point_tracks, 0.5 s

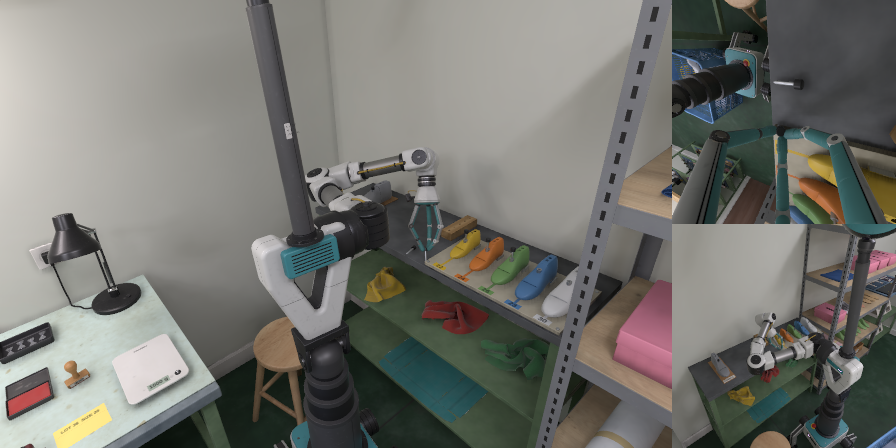R 308 79 1396, 3 100 3, 98 -4 18, 6, tips 0 -19 200, 6 3 199, -4 -1 198. Base. Camera 813, -9 -87 -49
0: (426.5, 210.6, 1.393)
1: (423.7, 246.8, 1.394)
2: (431.2, 246.4, 1.399)
3: (0.000, -0.019, 0.200)
4: (0.006, 0.003, 0.199)
5: (-0.004, -0.001, 0.198)
base: (0.000, 0.000, 0.000)

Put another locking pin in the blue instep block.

0: (439.9, 188.6, 1.318)
1: (443.8, 226.7, 1.306)
2: (448.1, 225.8, 1.326)
3: (0.000, -0.015, 0.200)
4: (-0.003, -0.009, 0.194)
5: (0.004, -0.006, 0.194)
